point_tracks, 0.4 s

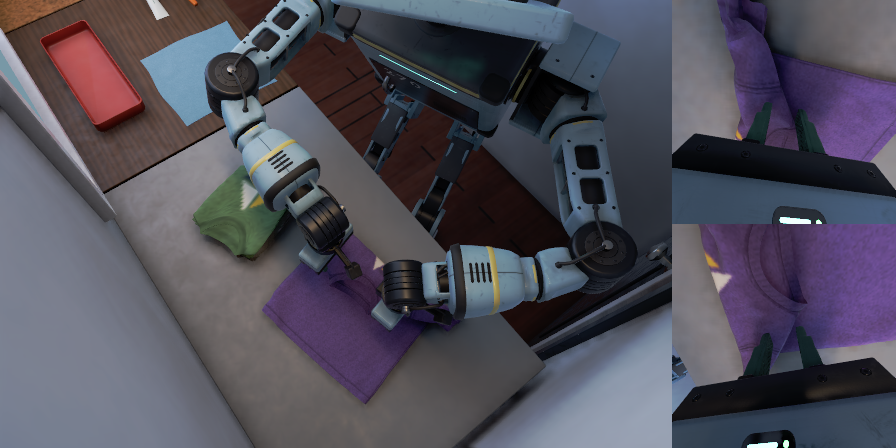R -14 73 1072, 4 36 93, -62 74 -26, 34. L 121 176 1034, 4 36 93, -66 71 -25, 34. Base. Camera 1827, 2 -43 -90
0: (324.9, 238.6, 0.960)
1: (336.2, 247.8, 1.079)
2: (320.3, 267.1, 1.065)
10: (399.3, 296.1, 0.922)
11: (386.3, 319.6, 1.027)
12: (402.9, 299.7, 1.041)
base: (0.000, 0.000, 0.000)

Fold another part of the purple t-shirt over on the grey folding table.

0: (325.1, 241.2, 0.962)
1: (336.7, 250.4, 1.081)
2: (320.0, 269.0, 1.068)
10: (398.2, 296.3, 0.925)
11: (385.3, 319.8, 1.030)
12: (401.8, 299.9, 1.044)
